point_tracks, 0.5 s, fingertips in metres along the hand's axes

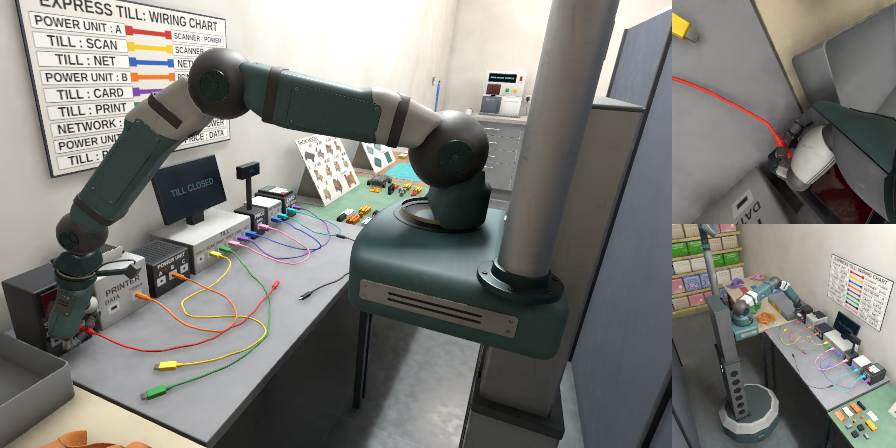R -490 211 811, -18 50 84, -34 77 -53, 0, tips 18 36 105, 19 56 108, 7 46 62. Base. Camera 1343, 5 -93 -36
0: (62.5, 310.7, 0.710)
1: (88.8, 325.9, 0.816)
2: (82.0, 335.2, 0.806)
3 thumb: (0.018, 0.036, 0.105)
4 index: (0.019, 0.056, 0.108)
5 middle: (0.007, 0.046, 0.062)
base: (0.000, 0.000, 0.000)

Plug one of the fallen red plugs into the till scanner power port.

0: (57.8, 308.1, 0.710)
1: (84.4, 323.5, 0.817)
2: (77.5, 332.7, 0.806)
3 thumb: (0.022, 0.062, 0.087)
4 index: (0.026, 0.029, 0.084)
